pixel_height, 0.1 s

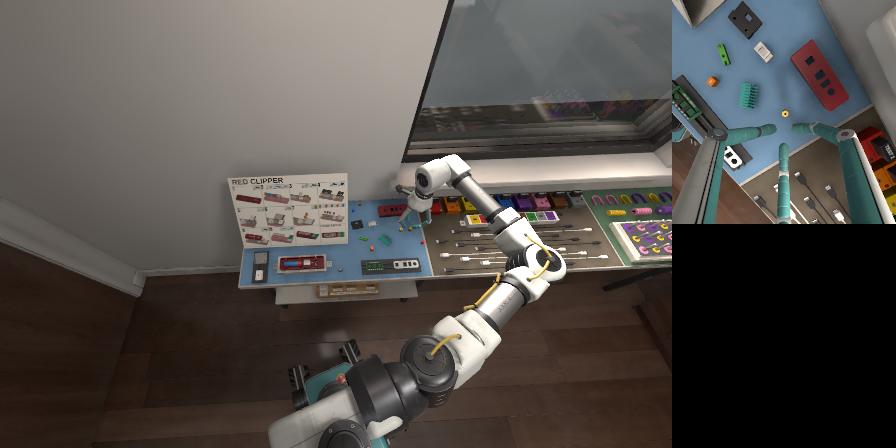R 283 931 530, -1 100 -1, 88 1 48, 27, tips 0 -20 199, 18 10 200, -17 9 199. Base. Head -22 60. Camera 1010, 0 87 49, 100 0 0

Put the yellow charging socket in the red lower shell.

R413225048500518500501t500500500i500500500m500500500 B500500500
